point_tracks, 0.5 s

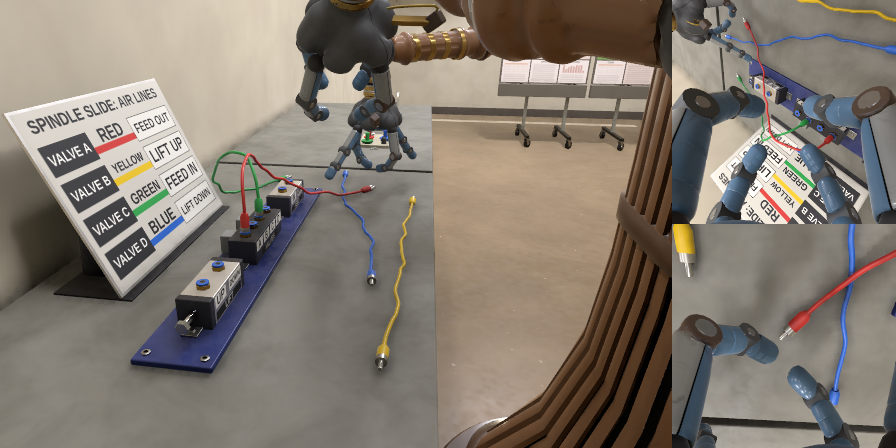R 95 -136 1295, 0 93 38, -65 -29 71, 21, tips 0 -21 162, 143 0 160, 0 19 162, -143 0 161. L 8 -193 775, -6 44 90, 73 64 -26, 60, tips 0 40 179, 40 0 179, 0 -40 179, -40 0 179. Base. Camera 414, 0 -93 -38
0: (374.1, 120.9, 1.250)
1: (378.4, 170.5, 1.281)
2: (367.1, 167.1, 1.310)
3: (0.000, -0.021, 0.162)
4: (0.143, 0.000, 0.160)
5: (0.000, 0.019, 0.162)
6: (-0.143, 0.000, 0.161)
10: (346.5, 32.6, 0.667)
11: (360.2, 109.5, 0.764)
12: (321.1, 79.0, 0.785)
13: (0.000, 0.040, 0.179)
14: (0.040, 0.000, 0.179)
15: (0.000, -0.040, 0.179)
16: (-0.040, 0.000, 0.179)
base: (0.000, 0.000, 0.000)

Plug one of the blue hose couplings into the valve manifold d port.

0: (373.8, 127.5, 1.256)
1: (378.1, 176.8, 1.287)
2: (366.7, 173.2, 1.316)
3: (0.000, -0.020, 0.163)
4: (0.146, 0.000, 0.157)
5: (0.000, 0.020, 0.162)
6: (-0.146, 0.000, 0.157)
10: (360.0, 22.4, 0.685)
11: (369.9, 101.5, 0.778)
12: (333.6, 70.4, 0.803)
